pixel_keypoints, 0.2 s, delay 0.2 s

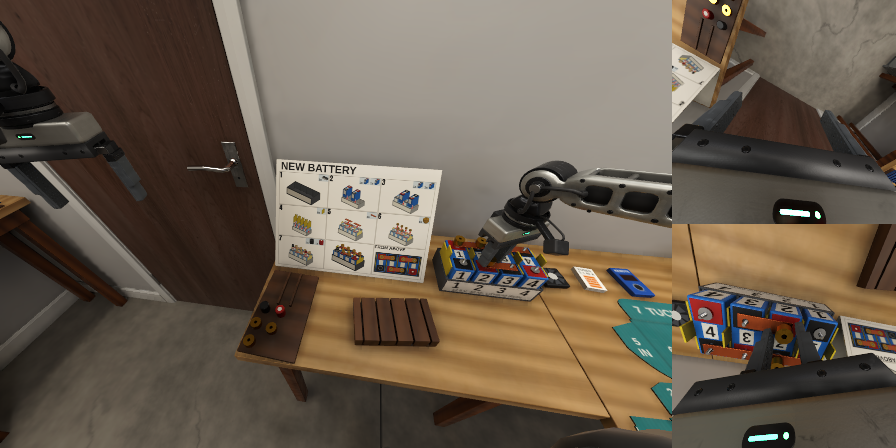R 365 82 526, 0 74 67, -96 19 -21, 31. L -393 -47 370, 0 74 67, -98 12 -13, 110. Base. Camera 536, 0 -74 -67

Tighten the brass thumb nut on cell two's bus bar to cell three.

R681493499661552485646549512 L197343500 B500500500
